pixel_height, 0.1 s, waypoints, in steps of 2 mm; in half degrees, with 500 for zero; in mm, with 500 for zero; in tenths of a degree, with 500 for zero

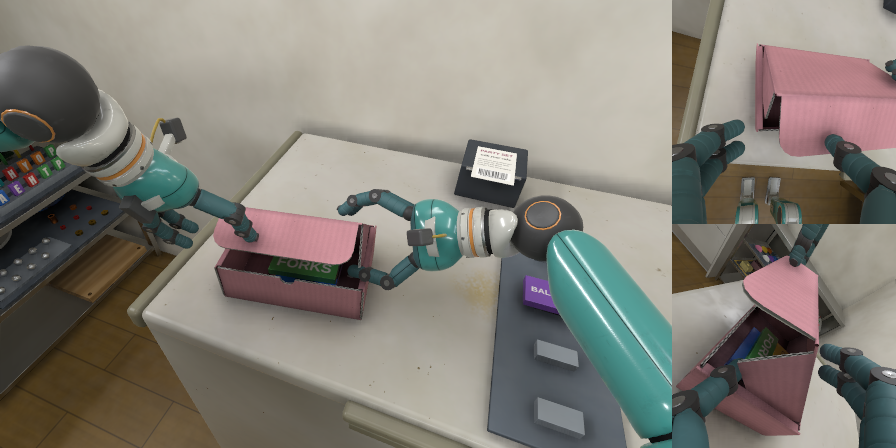R 26 377 379, -86 39 32, -10 -75 66, 69, tips 0 -44 145, 12 43 147, -12 42 147. L -157 341 355, 31 91 28, 94 -24 -25, 79, tips 0 49 146, 12 -46 147, -12 -47 147. Base. Camera 1269, 0 68 74, 100 0 0

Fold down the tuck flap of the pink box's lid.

R355244442500500499515t500484499m500500500 L214217476500499499506t500504499i500498500m500499500 B500500500
